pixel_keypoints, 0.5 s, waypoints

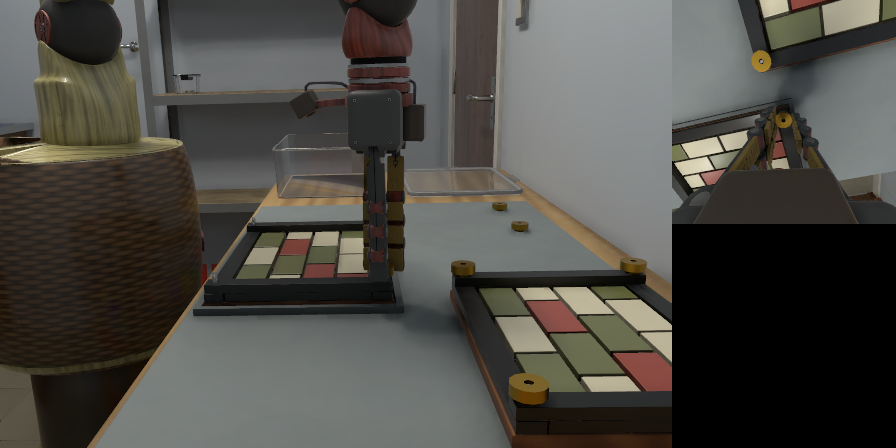R 49 36 672, 3 97 24, -22 24 -95, 24. Camera 268, -3 -97 -24

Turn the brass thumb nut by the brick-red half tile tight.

R542384500559545476530550528
